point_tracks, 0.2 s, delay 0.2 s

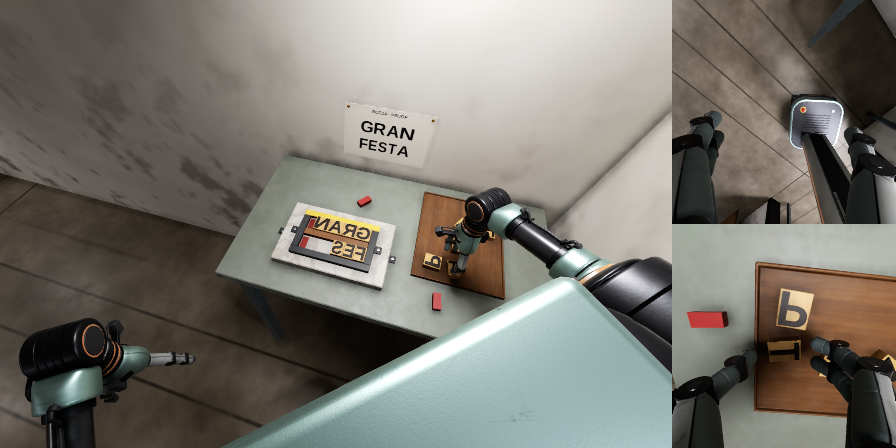R 334 98 835, 0 58 81, 14 -80 58, 58, tips 0 -38 146, 12 36 147, -12 37 147. L -382 313 605, 0 58 81, 91 -33 24, 126, tips 0 75 145, 12 -74 147, -12 -74 147. Base. Camera 1676, 0 -58 -81
0: (467.5, 234.0, 0.737)
1: (453.2, 269.4, 0.812)
2: (450.9, 245.7, 0.857)
3: (0.000, -0.038, 0.146)
4: (0.012, 0.036, 0.147)
5: (-0.012, 0.037, 0.147)
10: (114.9, 363.1, 0.508)
11: (186.8, 358.9, 0.623)
12: (111.6, 390.8, 0.588)
13: (0.000, 0.075, 0.145)
14: (0.012, -0.074, 0.147)
15: (-0.012, -0.074, 0.147)
base: (0.000, 0.000, 0.000)

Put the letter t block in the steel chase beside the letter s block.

0: (472.4, 238.6, 0.749)
1: (458.0, 273.2, 0.824)
2: (455.2, 249.6, 0.869)
10: (114.8, 362.8, 0.509)
11: (186.6, 358.7, 0.623)
12: (111.5, 390.6, 0.589)
